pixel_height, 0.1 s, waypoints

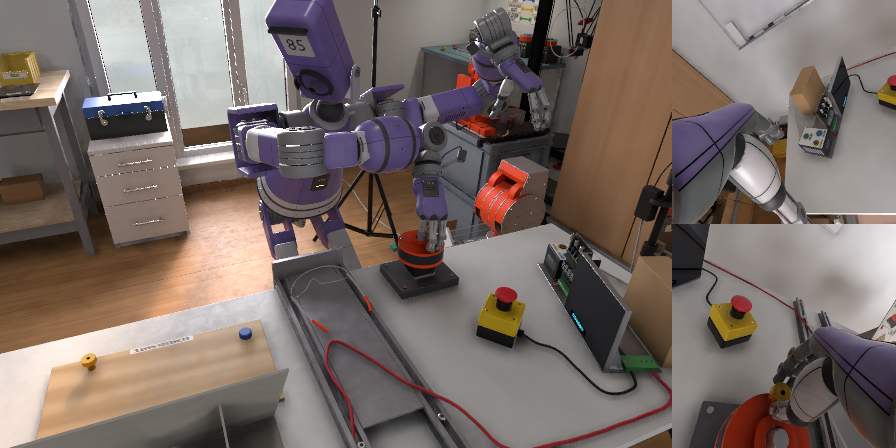R 207 554 880, 0 100 0, -3 0 -100, 19, tips 14 29 125, 24 63 125, 6 63 125, -10 43 56. L 427 354 1104, 0 100 0, -69 0 72, 96, tips 15 12 123, 21 -106 124, 4 -106 125, -13 -107 122. Base. Camera 688, -1 50 87, 100 1 0

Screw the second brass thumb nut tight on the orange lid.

R431240135500459501505t501497500i500504500m500503500r500499501 L514118335500500500500 B500499499
